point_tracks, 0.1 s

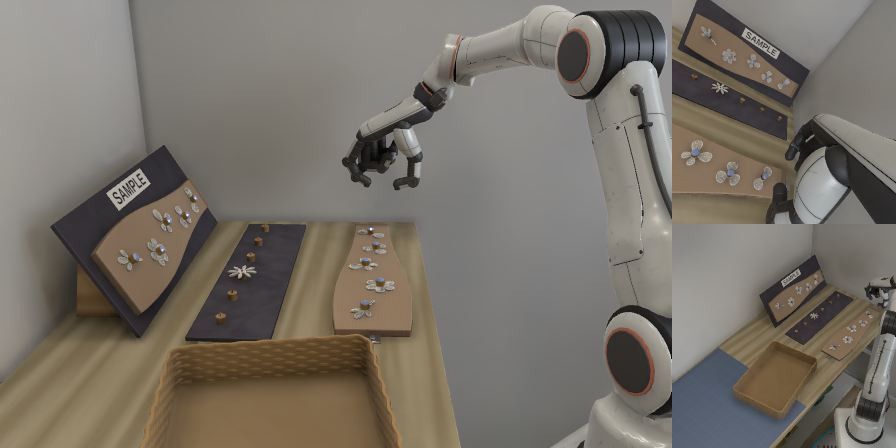R 94 -72 1233, -1 94 35, -94 -13 31, 26, tips 23 33 154, 23 100 157, 9 61 105, -14 57 94, -30 55 84. Base. Camera 482, -1 -94 -35
0: (383.3, 129.4, 1.191)
1: (392.2, 189.0, 1.226)
2: (370.4, 186.6, 1.241)
3: (0.023, 0.033, 0.154)
4: (0.023, 0.100, 0.157)
5: (0.009, 0.061, 0.105)
6: (-0.014, 0.057, 0.094)
7: (-0.030, 0.055, 0.084)
base: (0.000, 0.000, 0.000)

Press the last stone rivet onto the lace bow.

done
